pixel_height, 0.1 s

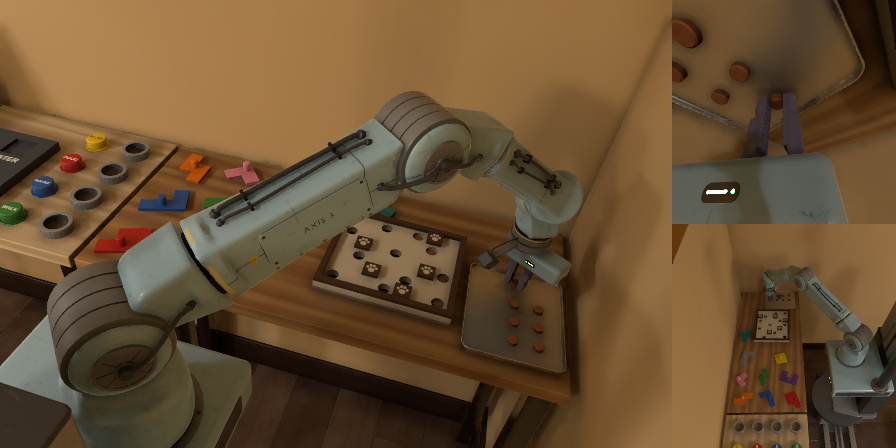R 376 697 697, -1 100 1, -68 -2 74, 15. Base. Camera 726, 5 65 76, 100 -7 0

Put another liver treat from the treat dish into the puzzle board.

R505269047500495500495 B500500500
